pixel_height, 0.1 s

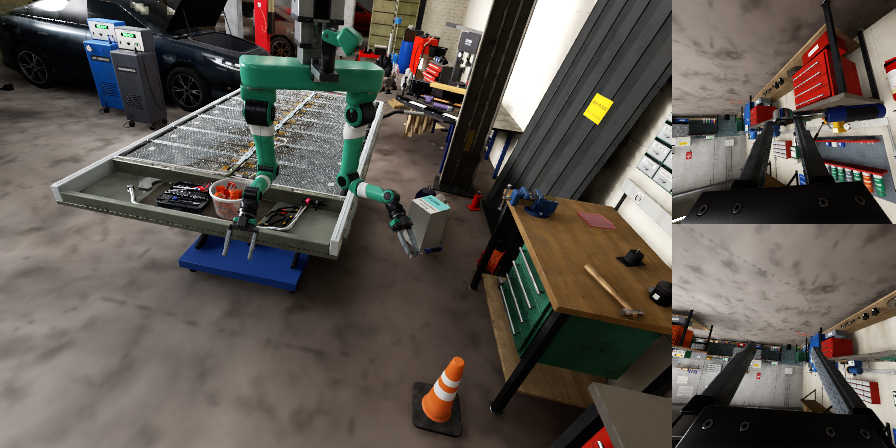R -283 826 962, -8 56 -82, 100 0 -10, 80. L 377 822 1056, 33 50 -80, 92 0 38, 31. Base. Camera 1064, 5 56 82, 100 -9 0

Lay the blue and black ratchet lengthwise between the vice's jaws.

R237254238 L411249242500500500469 B518524522
